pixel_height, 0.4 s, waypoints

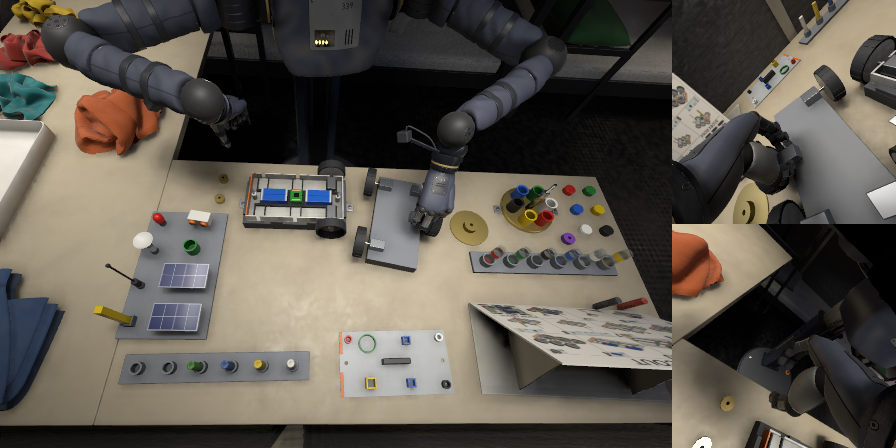R -227 611 559, 0 100 0, -1 0 100, 43, tips 15 18 124, 24 76 125, 7 76 125, -10 40 66, -21 39 59. L 246 677 380, 0 100 0, 18 0 98, 18, tips 15 -30 124, 23 -62 125, 6 -63 125, -10 -40 60, -21 -40 54. Base. Camera 744, 6 89 46, 100 -6 0

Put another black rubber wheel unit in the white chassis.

R228133134500500500501t500500500m500499500l500500500 L417214070500500500485t501491497i499506498m500505498r500499497l500499497 B500500500
